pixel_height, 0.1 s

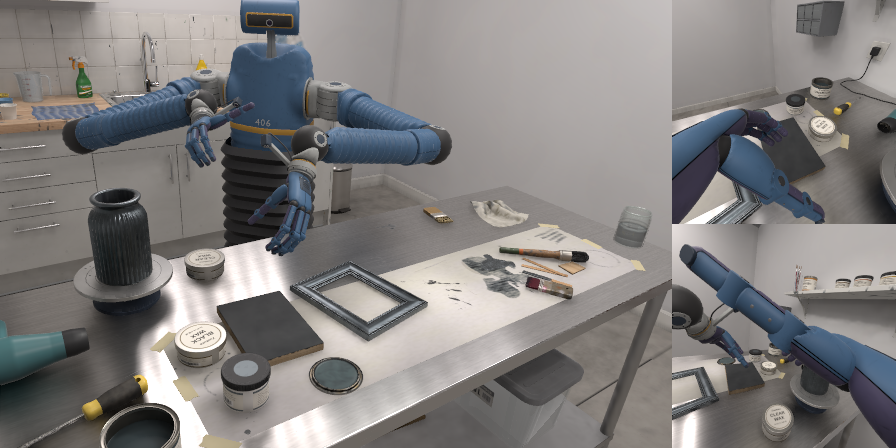R -257 407 1223, 53 69 -50, -29 -40 -87, 80, tips 143 16 43, 23 111 142, 6 111 142, -11 112 137. L -128 484 992, -59 77 -25, -48 -8 87, 106, tips 15 22 141, 23 -99 142, 6 -99 142, -10 -100 138. Camera 647, 2 42 91, 100 -6 0

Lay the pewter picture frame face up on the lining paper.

R235173215498483510501t500500500 L284238157508494488482t500490501i500510500m500510500r500510500
